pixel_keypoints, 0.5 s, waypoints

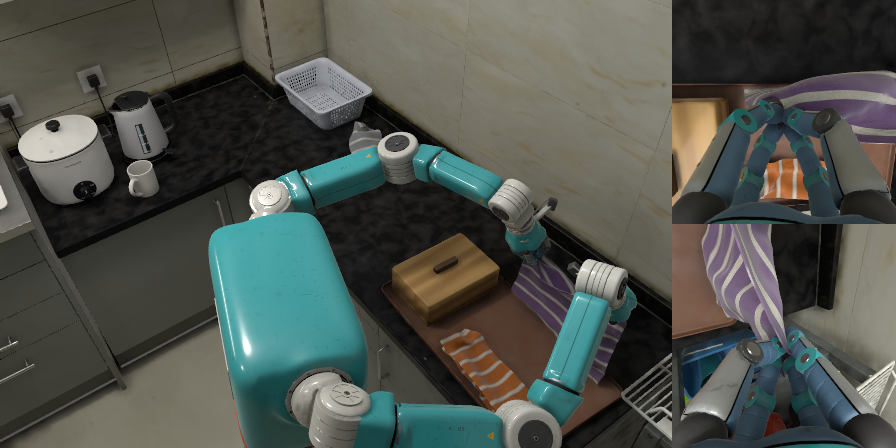R 569 179 1235, 49 36 79, 86 -8 -50, 0, tips 0 -2 123, 8 0 128, 0 6 128, -7 0 128. L 454 73 1396, 45 56 69, 87 -12 -47, 1, tips 0 6 123, 9 0 124, 0 -8 124, -7 0 124. Base. Camera 1259, -7 -72 -69

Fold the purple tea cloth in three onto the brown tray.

R754635509756658508766658509t500533467i444500438m500445437r555500436 L670527507685570509679571506t500467469i456500449m500544448r541500450 B500500500
